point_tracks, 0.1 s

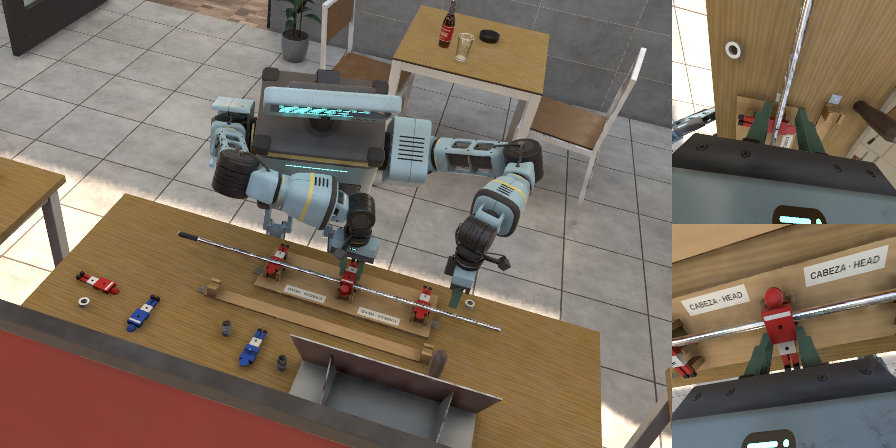R 38 126 1714, -10 75 66, -95 -27 15, 33. L 294 181 1635, -12 75 65, -29 59 -75, 34. Base. Camera 1274, 12 -75 -65
0: (355.4, 237.9, 1.635)
1: (359.4, 274.6, 1.710)
2: (340.0, 268.9, 1.718)
10: (466.3, 261.6, 1.558)
11: (452.5, 303.8, 1.615)
12: (455.8, 289.1, 1.655)
base: (0.000, 0.000, 0.000)

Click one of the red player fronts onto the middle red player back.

0: (355.6, 238.7, 1.636)
1: (353.3, 273.4, 1.714)
2: (345.9, 271.2, 1.717)
